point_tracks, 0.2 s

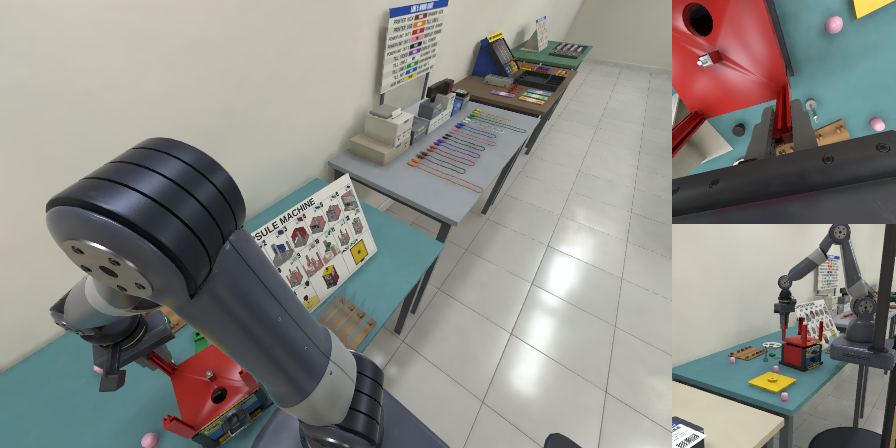R -366 282 564, 0 72 70, -81 41 -42, 17. Base. Camera 1560, 0 -72 -70
0: (127.7, 333.6, 0.480)
1: (168.2, 353.2, 0.572)
2: (148.8, 364.4, 0.556)
base: (0.000, 0.000, 0.000)

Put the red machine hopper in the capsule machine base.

0: (128.7, 334.7, 0.483)
1: (166.6, 355.8, 0.572)
2: (153.3, 363.6, 0.561)
